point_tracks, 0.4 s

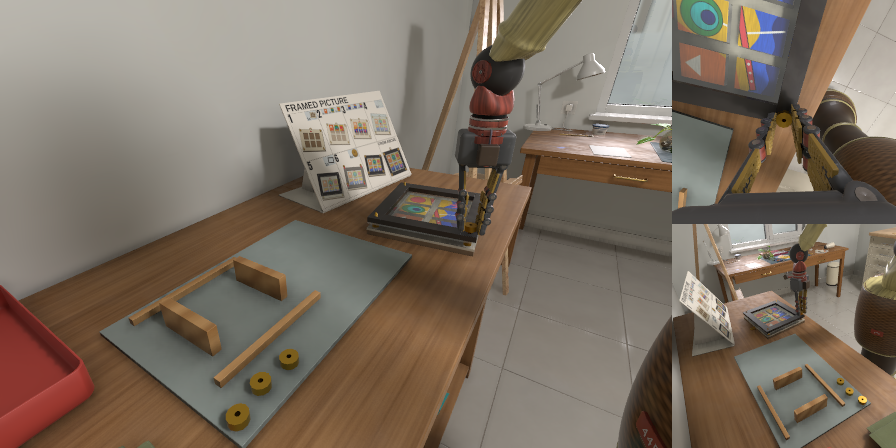R 273 -6 696, 2 90 44, 98 6 -17, 23. Base. Camera 1218, -1 -90 -44
0: (480.2, 162.0, 0.643)
1: (459.1, 219.4, 0.699)
2: (481.7, 220.8, 0.692)
base: (0.000, 0.000, 0.000)

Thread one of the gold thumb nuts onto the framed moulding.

0: (479.9, 161.8, 0.643)
1: (463.4, 216.3, 0.712)
2: (477.5, 223.7, 0.680)
